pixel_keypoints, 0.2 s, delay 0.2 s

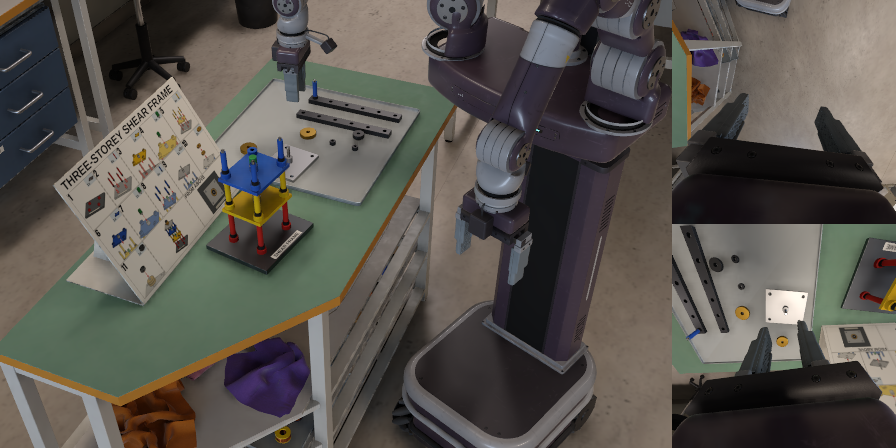R -90 -300 1960, 2 77 64, -26 62 -74, 38. L 247 57 1402, 2 76 65, 71 44 -55, 94. Base. Camera 2031, -2 -76 -65

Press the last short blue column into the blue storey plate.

R464220550469279548462297549 L658465500680576500623527500 B500500500
